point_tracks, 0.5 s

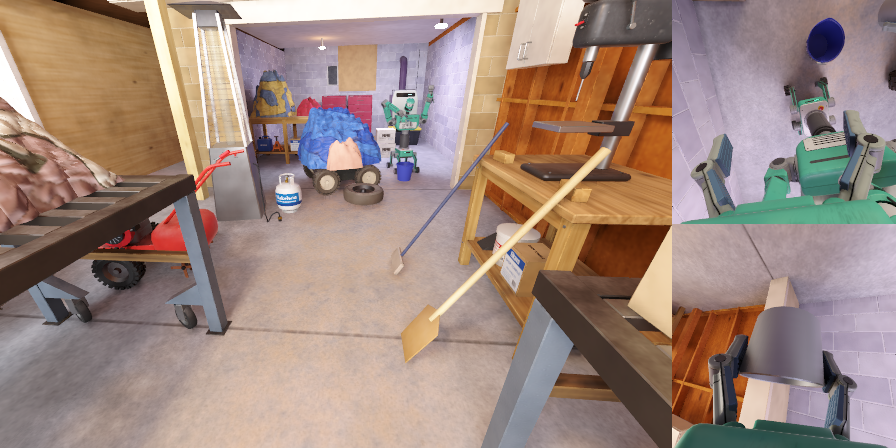R 1108 -1512 4219, 62 78 -8, 57 -38 73, 81. L 1420 -1835 4256, 2 90 43, -99 8 -11, 116. Base. Camera 1344, -2 -90 -43
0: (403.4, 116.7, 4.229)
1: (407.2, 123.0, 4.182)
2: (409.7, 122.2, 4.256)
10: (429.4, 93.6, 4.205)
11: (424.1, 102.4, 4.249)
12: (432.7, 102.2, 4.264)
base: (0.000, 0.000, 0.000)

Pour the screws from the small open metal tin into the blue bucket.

0: (404.3, 125.4, 4.274)
1: (408.7, 131.1, 4.222)
2: (410.9, 130.5, 4.290)
10: (429.4, 93.6, 4.205)
11: (424.1, 102.5, 4.249)
12: (432.7, 102.2, 4.264)
